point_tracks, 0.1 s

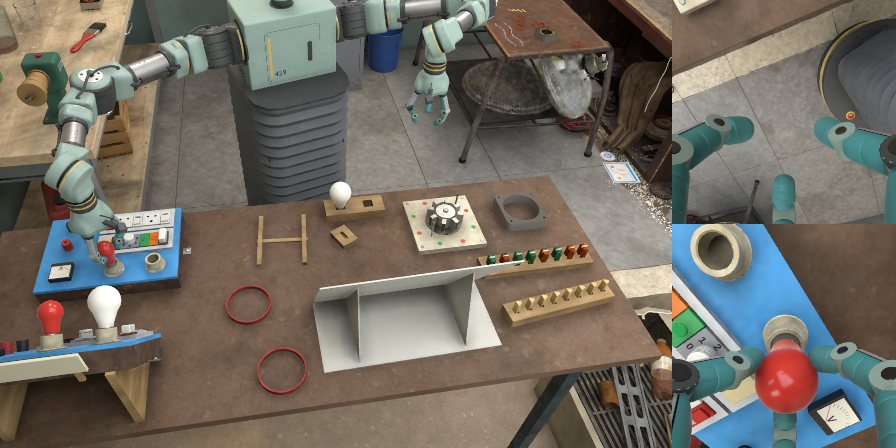R -551 60 1269, 0 68 73, -82 42 -40, 37, tips 0 -25 146, 23 15 146, -24 15 146. L 259 -308 1515, 0 67 74, -95 23 -21, 50, tips 0 33 147, 29 -16 147, -28 -16 146. Base. Camera 1903, 1 -68 -73
0: (87.4, 213.2, 1.182)
1: (116.0, 243.0, 1.281)
2: (92.3, 253.5, 1.258)
3: (0.000, -0.025, 0.146)
4: (0.023, 0.015, 0.146)
5: (-0.024, 0.015, 0.146)
10: (431.5, 78.1, 1.426)
11: (414.5, 117.1, 1.508)
12: (436.9, 112.6, 1.522)
13: (0.000, 0.033, 0.147)
14: (0.029, -0.016, 0.147)
15: (-0.028, -0.016, 0.146)
base: (0.000, 0.000, 0.000)

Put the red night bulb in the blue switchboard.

0: (87.0, 213.8, 1.180)
1: (112.7, 248.9, 1.268)
2: (95.1, 248.5, 1.268)
3: (0.000, -0.017, 0.143)
4: (0.012, 0.008, 0.141)
5: (-0.012, 0.009, 0.141)
10: (431.6, 78.2, 1.426)
11: (414.6, 117.1, 1.508)
12: (436.9, 112.7, 1.522)
14: (0.028, -0.016, 0.147)
15: (-0.028, -0.016, 0.147)
